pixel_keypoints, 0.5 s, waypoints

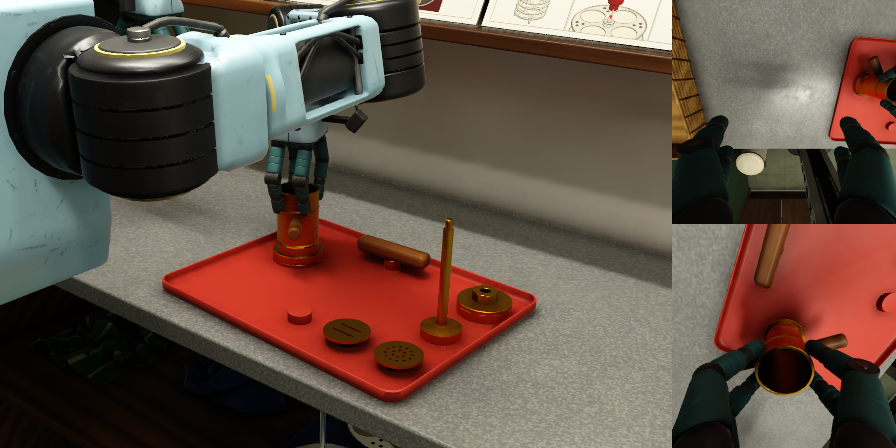R -51 -38 1154, -2 92 38, -27 36 -89, 41, tips 19 -28 131, 19 30 131, -19 30 132, -19 -29 131. L -255 -212 1204, -2 93 38, 79 25 -57, 112, tips 19 66 131, 19 -66 131, -19 -66 131, -19 66 131. Camera 502, 2 -92 -38

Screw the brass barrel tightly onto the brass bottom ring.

R461335502474460488449467517t500537480i500447465m500446464r500552465 L315147500352286500290265500
